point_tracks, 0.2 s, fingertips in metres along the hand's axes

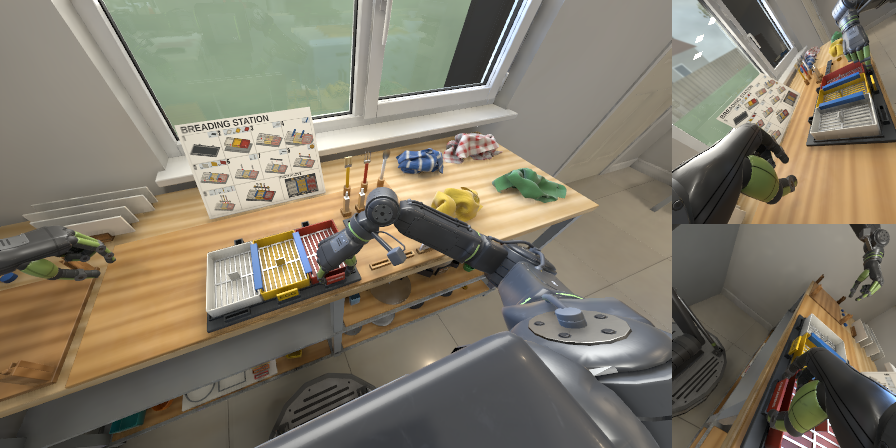R -1 131 562, 0 66 75, -94 26 -23, 30, tips 15 16 125, 15 77 126, 6 45 62, -10 43 55, -22 42 51. L -475 84 450, 15 49 86, -55 77 -34, 9, tips 15 -30 125, 16 -64 125, 6 -43 74, -10 -40 66, -21 -39 60. Base. Camera 1372, 0 -66 -75
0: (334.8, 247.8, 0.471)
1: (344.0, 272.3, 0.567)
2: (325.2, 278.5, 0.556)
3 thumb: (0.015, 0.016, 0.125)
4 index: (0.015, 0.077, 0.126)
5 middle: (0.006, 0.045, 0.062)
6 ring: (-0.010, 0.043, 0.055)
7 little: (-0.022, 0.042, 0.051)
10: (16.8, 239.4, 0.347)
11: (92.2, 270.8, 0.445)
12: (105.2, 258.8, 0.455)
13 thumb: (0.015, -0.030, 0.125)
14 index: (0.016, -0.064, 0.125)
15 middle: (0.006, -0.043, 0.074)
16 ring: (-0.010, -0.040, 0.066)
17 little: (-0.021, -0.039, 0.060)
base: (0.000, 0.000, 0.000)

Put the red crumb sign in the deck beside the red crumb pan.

0: (334.8, 248.3, 0.473)
1: (345.0, 272.3, 0.569)
2: (324.2, 279.3, 0.556)
3 thumb: (0.015, 0.011, 0.125)
4 index: (0.015, 0.082, 0.126)
6 ring: (-0.010, 0.043, 0.056)
7 little: (-0.021, 0.041, 0.051)
10: (16.7, 239.5, 0.347)
11: (92.1, 270.7, 0.446)
12: (105.1, 258.8, 0.455)
15 middle: (0.006, -0.044, 0.074)
